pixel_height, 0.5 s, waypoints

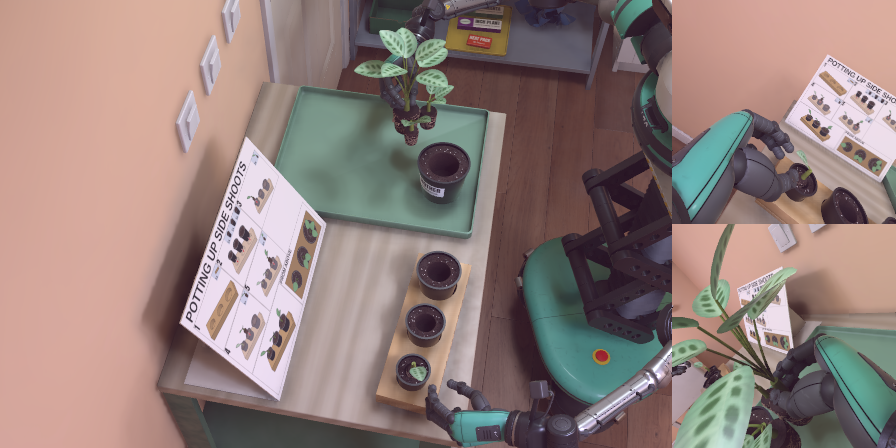R 105 1375 1269, 22 37 -90, -97 1 -23, 8, tips 16 35 125, 24 57 125, 6 58 125, -10 43 55, -22 42 51. L 143 1417 627, -42 41 81, 89 3 45, 20, tips 15 -29 124, 24 -65 125, 6 -65 126, -10 -40 65, -22 -40 58. Base. Camera 1561, -3 82 57, 100 3 0

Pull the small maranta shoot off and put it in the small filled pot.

R397101186500509501492t503520493i498491497m499491495r500500500l501499501 L439336186499499501499t500501500i500501500m500499500r500500501l500500500 B500500500
